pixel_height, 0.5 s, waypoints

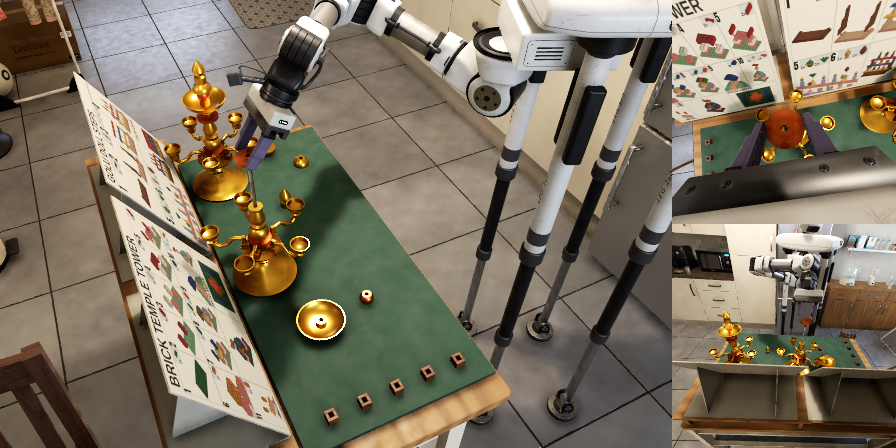R -176 698 886, -49 84 -24, -44 0 90, 51. Base. Camera 1058, -1 71 71, 100 1 0

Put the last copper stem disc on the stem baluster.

R250180293500500500490 B500500500
